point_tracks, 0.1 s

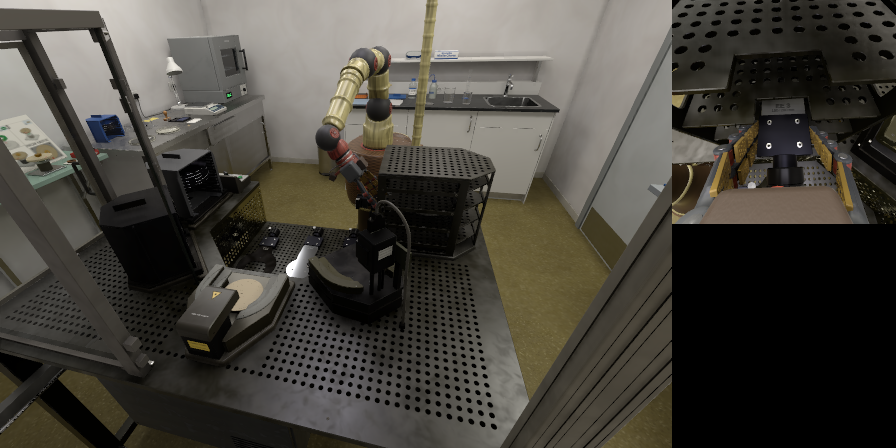R 153 -80 1053, 64 71 29, -25 55 -80, 78. Base. Camera 882, -4 -83 -55
0: (357.4, 173.8, 1.018)
1: (380.5, 193.4, 1.092)
2: (376.8, 207.0, 1.014)
base: (0.000, 0.000, 0.000)

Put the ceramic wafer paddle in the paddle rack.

0: (357.1, 174.0, 1.019)
1: (380.9, 191.7, 1.103)
2: (376.2, 208.9, 1.004)
